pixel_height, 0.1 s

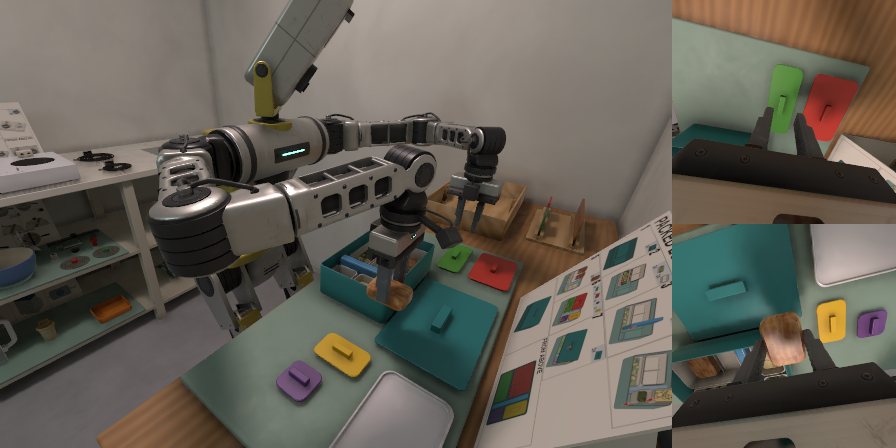R 109 329 435, 0 100 0, -60 0 -80, 52. L 347 335 713, 0 100 1, 79 0 -61, 30. Base. Camera 449, 2 44 90, 100 -4 0

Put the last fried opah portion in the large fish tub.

R394267120500500500494 B500500500
